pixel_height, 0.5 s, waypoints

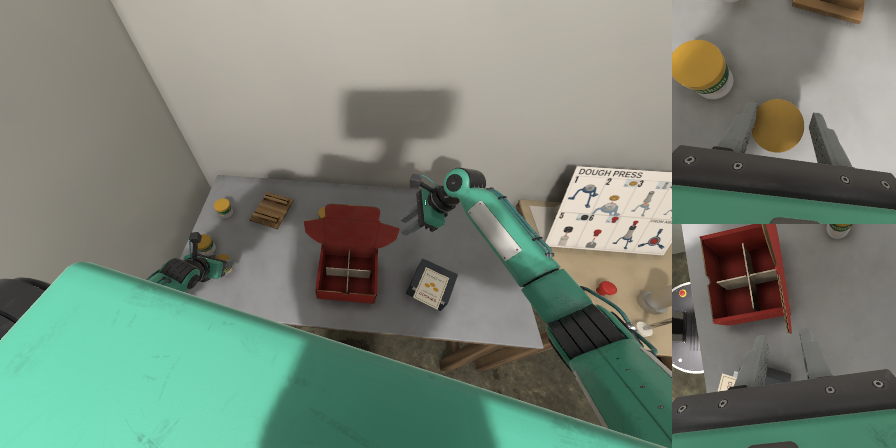R 201 686 466, -48 88 4, 9 1 100, 34. L -376 848 440, 13 78 62, 97 4 -25, 58. Base. Camera 917, 0 82 57, 100 0 0

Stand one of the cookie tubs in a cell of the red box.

R405224230 L222260061498501498493 B500500500
